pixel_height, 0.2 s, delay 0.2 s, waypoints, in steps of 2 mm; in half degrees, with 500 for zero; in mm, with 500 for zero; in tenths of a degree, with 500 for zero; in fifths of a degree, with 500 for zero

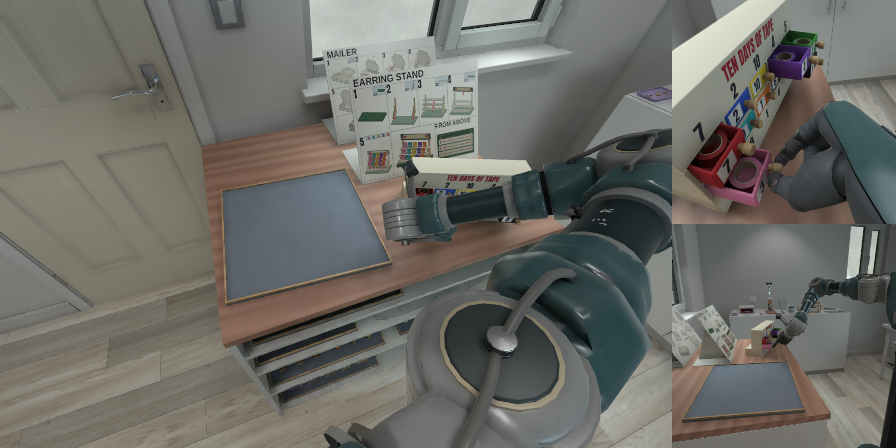R 229 536 502, 2 76 64, 100 0 -3, 0, tips 15 37 124, 16 58 126, 7 45 63, -10 43 56, -22 42 51. Base. Head -50 48. Camera 1421, 0 74 67, 100 0 0

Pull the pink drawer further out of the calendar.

R428219443500501500501t503514496i503485494m500499501r500500500l501499500 B500499500 E502500
